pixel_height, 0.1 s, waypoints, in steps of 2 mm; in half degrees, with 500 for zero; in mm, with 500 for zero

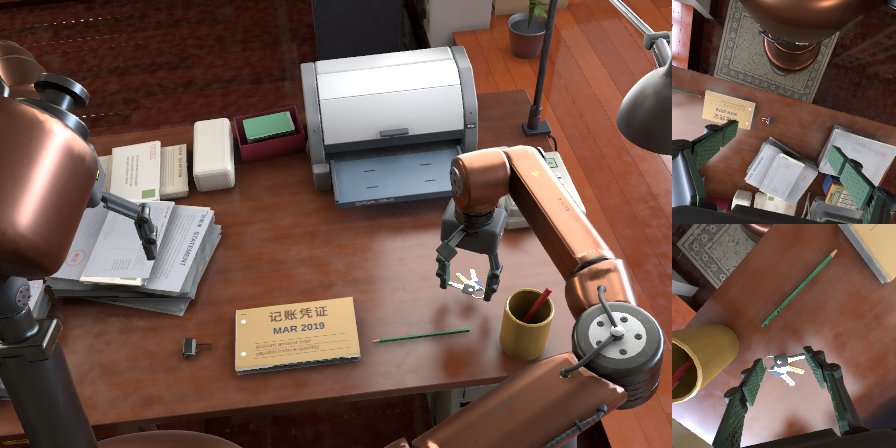R 167 1015 794, 0 100 1, -92 0 40, 68. L -375 709 622, 0 100 0, -100 0 -9, 138. Camera 1810, -5 73 69, 100 7 0

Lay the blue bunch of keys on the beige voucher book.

R420289405500493500491 L097260550500500500500
